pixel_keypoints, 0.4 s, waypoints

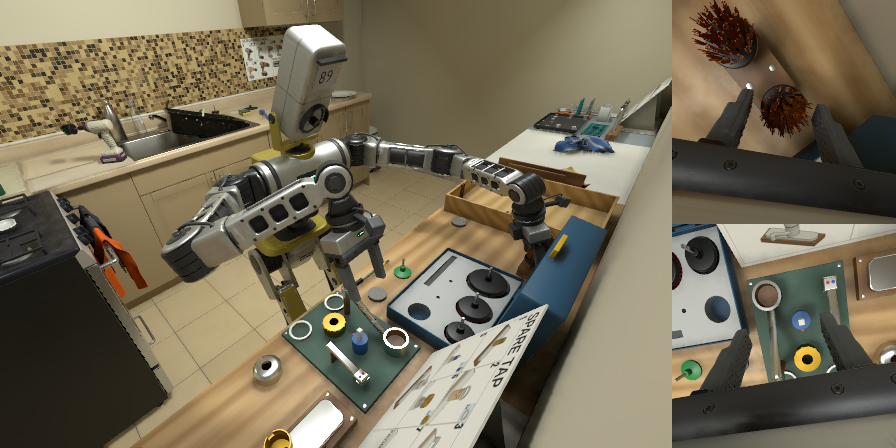R 60 112 598, 31 90 31, -68 43 -59, 68. L 522 82 827, 39 78 48, -8 55 -83, 59. Base. Camera 622, -6 -84 -55

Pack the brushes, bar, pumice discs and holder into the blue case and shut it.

R512502500 L691494504699555524693541484 B500500500
